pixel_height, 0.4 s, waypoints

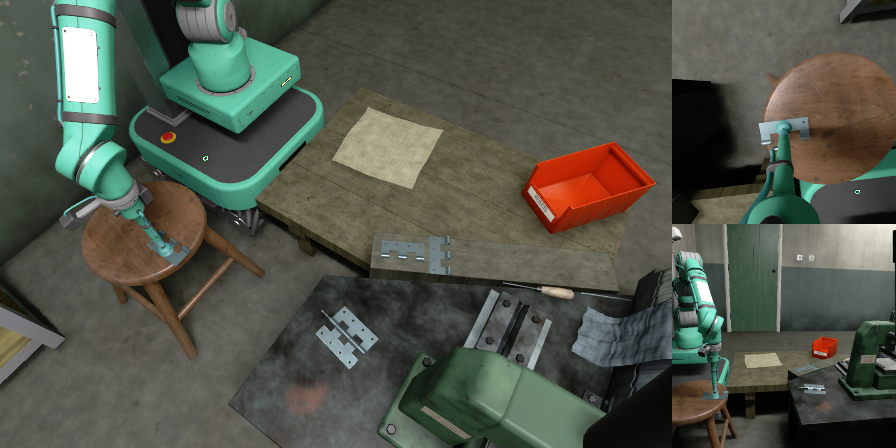R -417 774 435, 0 100 0, -85 -1 53, 0. Camera 885, -3 84 54, 100 3 0

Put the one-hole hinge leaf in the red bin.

R154236172500500500500
